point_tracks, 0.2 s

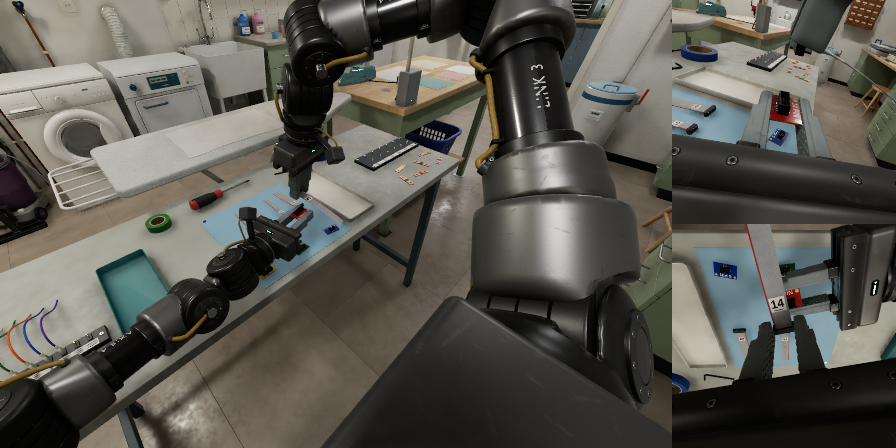R -78 -74 595, -15 68 72, -53 56 -64, 21. L -77 -24 646, 53 -56 64, 85 35 -40, 24. Camera 519, 0 -75 -66
0: (301.8, 137.9, 0.509)
1: (304.1, 183.9, 0.608)
2: (292.2, 193.1, 0.582)
10: (265.9, 243.8, 0.569)
11: (309.4, 215.7, 0.637)
12: (294.2, 209.3, 0.655)

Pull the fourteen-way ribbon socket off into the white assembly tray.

0: (308.4, 128.9, 0.531)
1: (306.9, 176.5, 0.624)
2: (301.3, 180.7, 0.611)
10: (266.0, 243.9, 0.569)
11: (305.2, 213.9, 0.642)
12: (298.3, 211.0, 0.650)
